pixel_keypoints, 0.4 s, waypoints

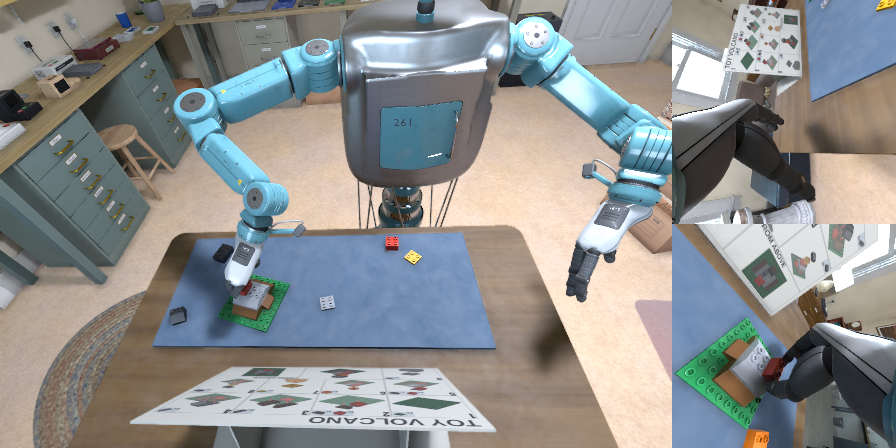R -214 139 729, -29 55 79, -33 71 -62, 16, tips 15 25 124, 15 66 125, 7 45 64. L 464 90 583, 28 83 49, 81 -48 34, 96, tips 15 12 123, 21 -106 124, 4 -106 125. Base. Camera 685, -9 -67 -73

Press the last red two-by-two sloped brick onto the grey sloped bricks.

R407553501407583495402595508t502514497i502487496m500500500 L762490499 B500500500
